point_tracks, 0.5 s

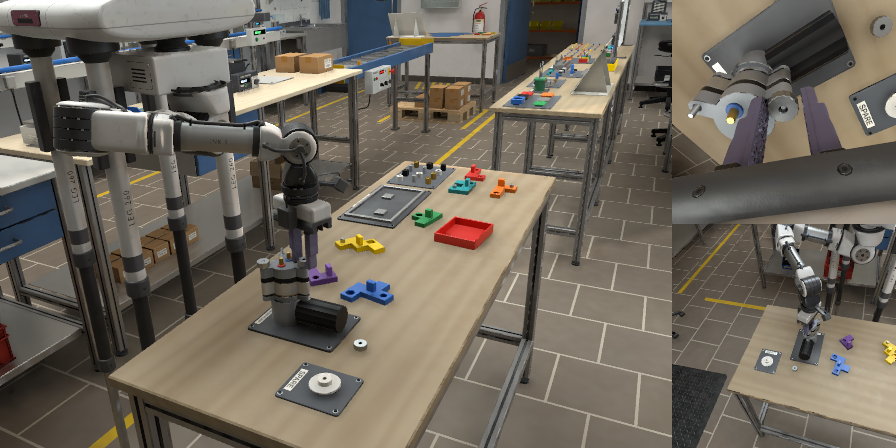R -60 66 1097, 3 92 38, 70 26 -67, 30. Base. Camera 628, -4 -92 -39
0: (300.0, 198.2, 1.051)
1: (294.6, 254.0, 1.114)
2: (312.0, 261.9, 1.080)
base: (0.000, 0.000, 0.000)

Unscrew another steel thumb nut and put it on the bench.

0: (299.9, 198.2, 1.052)
1: (294.6, 255.4, 1.108)
2: (311.5, 260.2, 1.087)
